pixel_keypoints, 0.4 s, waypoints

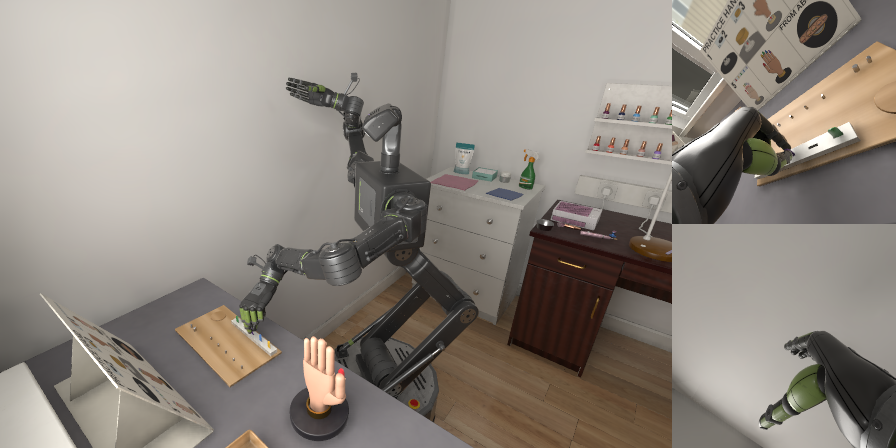R -134 -505 1373, -74 1 -67, -60 -45 66, 96, tips 15 -12 123, 21 106 124, 4 106 125, -13 107 122, -28 104 102. L -247 307 1120, -3 98 20, 54 -15 83, 0, tips 13 -43 123, 16 -56 126, 7 -45 63, -10 -43 56, -22 -42 50. Base. Camera 789, 1 -91 -42

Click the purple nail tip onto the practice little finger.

R487302500 L416596500t500500500i500500500m500501500r500501501l500500500 B500500500
